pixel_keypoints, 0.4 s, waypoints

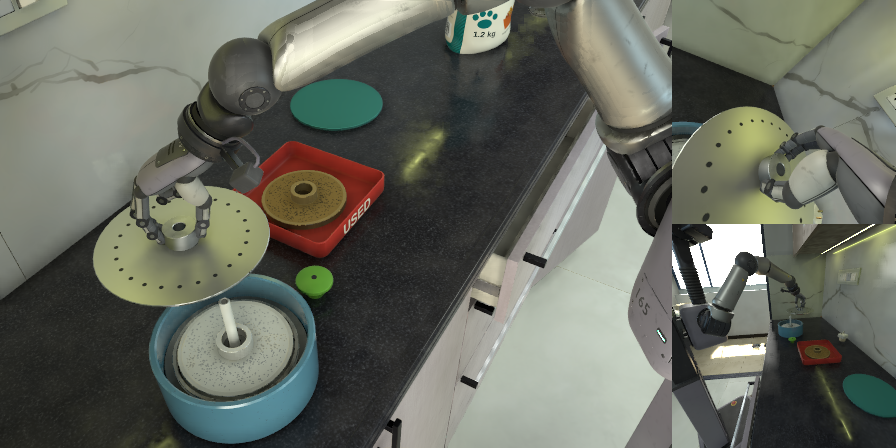R -173 7 679, 3 73 68, -100 6 -2, 29, tips 13 18 104, 19 58 105, 5 60 105, -8 36 47. Base. Camera 1492, -3 -73 -68

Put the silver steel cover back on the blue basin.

R363465472399588476367594473t503529489i498485495m500485494r500499500 B500500500
